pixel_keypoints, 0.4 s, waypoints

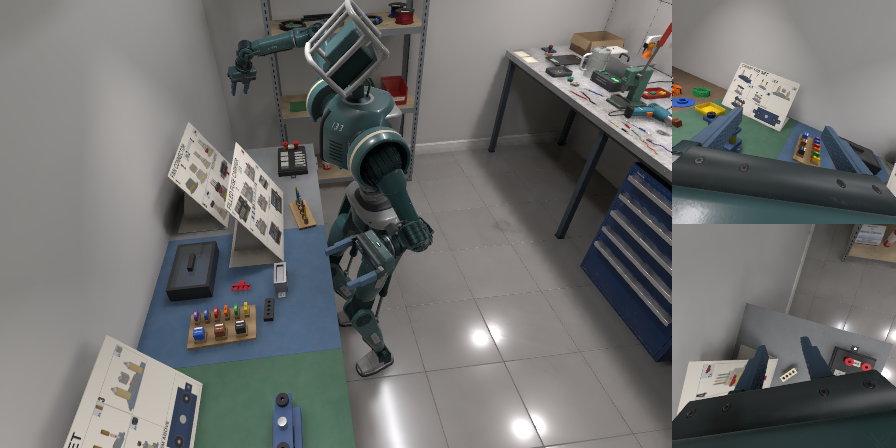R -426 -585 1776, -31 53 79, 80 -30 51, 46. L 11 106 979, -89 36 -26, -44 -61 66, 110. Base. Camera 1029, -4 -76 -65

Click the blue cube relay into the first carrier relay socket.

R407268500396303500410300500 L546535500 B499546532
